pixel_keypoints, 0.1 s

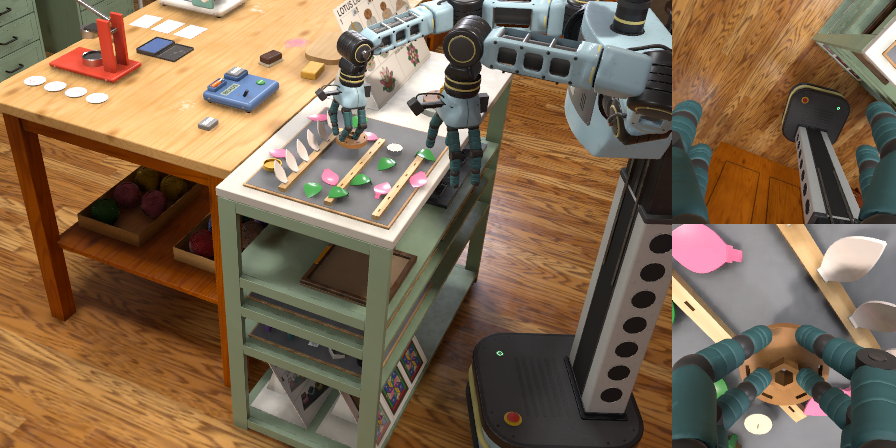R 24 -227 1977, -9 82 56, -45 -53 71, 16, tips 19 -16 131, 19 16 131, -19 17 131, -19 -18 131. L 205 -114 1406, -3 80 59, -22 -58 78, 112, tips 19 66 131, 19 -66 131, -19 -66 131, -19 66 131. Base. Camera 1918, 3 -81 -59

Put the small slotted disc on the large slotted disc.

R532278517530349516522338518t500500500i500501500m500492498r500508498 L622311500602374500627432500 B500500500
